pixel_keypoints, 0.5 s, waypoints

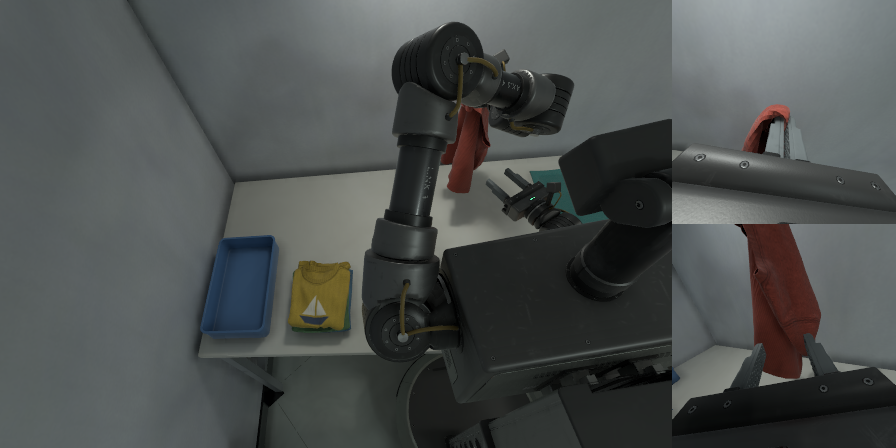R 450 -125 1008, -48 -69 54, 87 -47 16, 54. L 356 -348 861, 6 -66 75, 99 -6 -13, 4. Base. Camera 1074, -14 -55 -83

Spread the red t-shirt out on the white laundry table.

R695474500651440500672422499 L665308499657277499643278500
